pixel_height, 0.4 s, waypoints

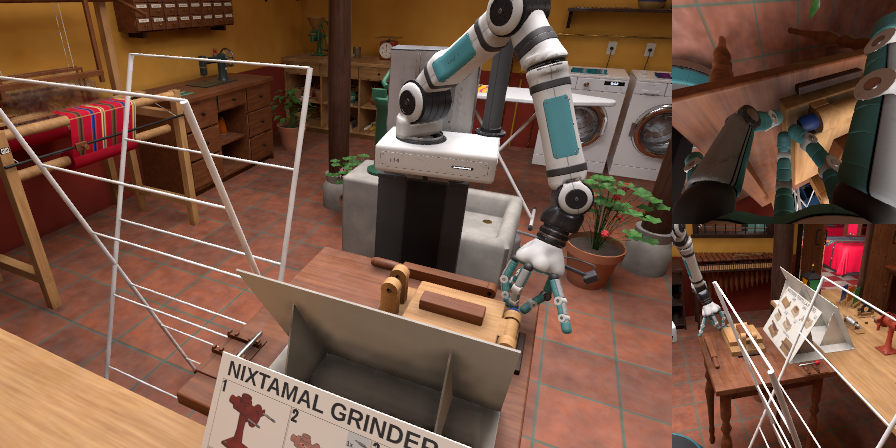R 399 599 790, -35 91 -24, -93 -37 -2, 15, tips 0 -16 147, 112 -37 129, 7 12 146, -9 13 146, -112 -37 130. Base. Camera 649, 0 45 89, 100 0 0

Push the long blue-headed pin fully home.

R521293074500498500524t500490500i500501500m515514502r494508500l500500500 B500500500
